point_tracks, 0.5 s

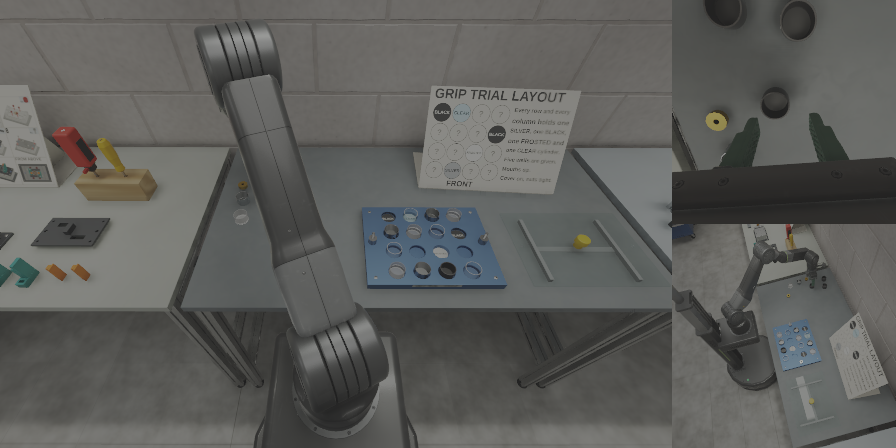R -200 -181 944, 0 66 75, 100 0 0, 52. Base. Head 0 49. Camera 670, 0 -66 -75
0: (263.1, 129.7, 0.854)
1: (258.4, 164.4, 0.945)
2: (281.8, 164.3, 0.944)
base: (0.000, 0.000, 0.000)
head: (-0.001, 0.851)

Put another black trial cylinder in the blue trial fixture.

0: (260.1, 132.9, 0.867)
1: (255.7, 166.6, 0.957)
2: (278.7, 166.6, 0.957)
head: (-0.003, 0.850)
